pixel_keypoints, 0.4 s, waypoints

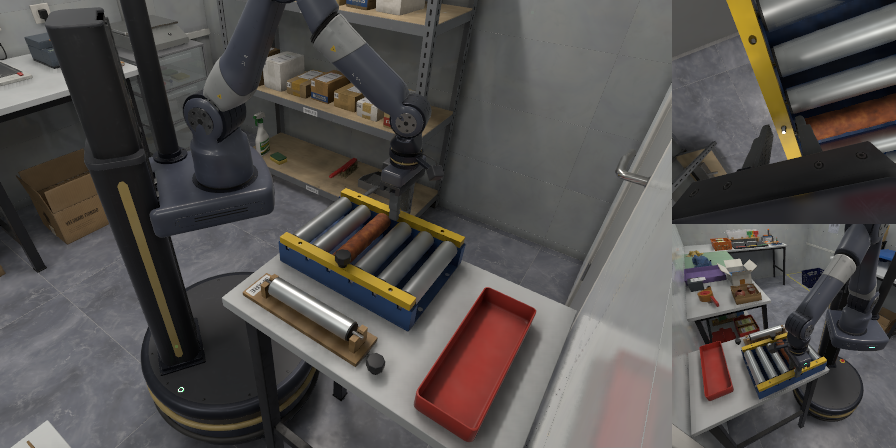R 142 -32 977, -1 79 61, -60 48 -64, 35. Base. Camera 1430, 1 -79 -61

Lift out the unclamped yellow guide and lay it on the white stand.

R567411505568472504555489504 B500500500
